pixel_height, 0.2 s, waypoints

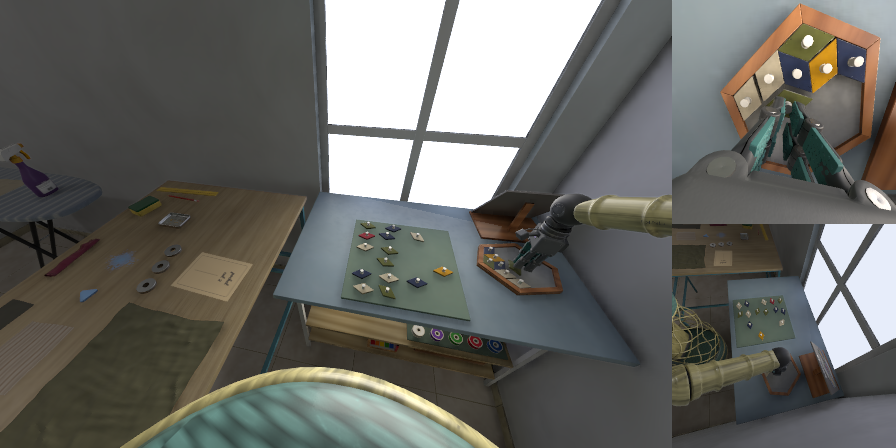R 636 610 482, -1 100 0, 44 0 90, 10. Camera 671, 0 67 75, 100 0 0

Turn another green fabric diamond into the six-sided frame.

R522264051500499500490
